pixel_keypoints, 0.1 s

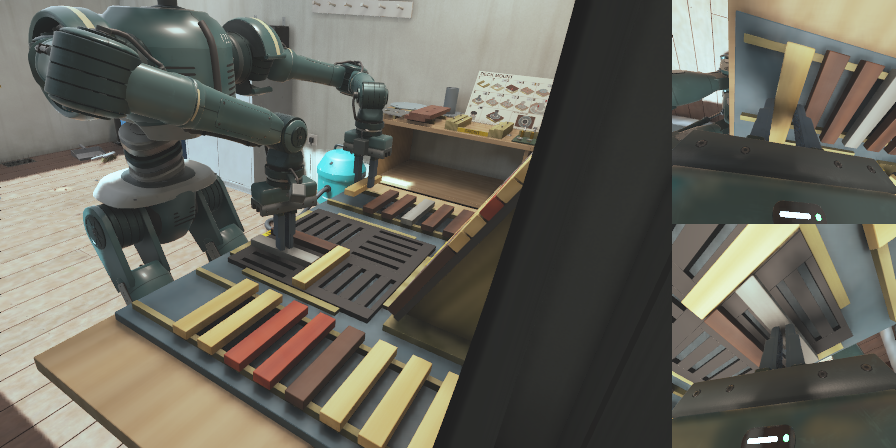R -98 34 801, -5 90 43, -83 20 -52, 7. L 71 -109 1066, -6 90 43, 84 27 -46, 27. Base. Camera 436, 6 -90 -43

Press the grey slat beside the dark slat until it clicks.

R448439499455524502440530498 L528362486530436488517431485
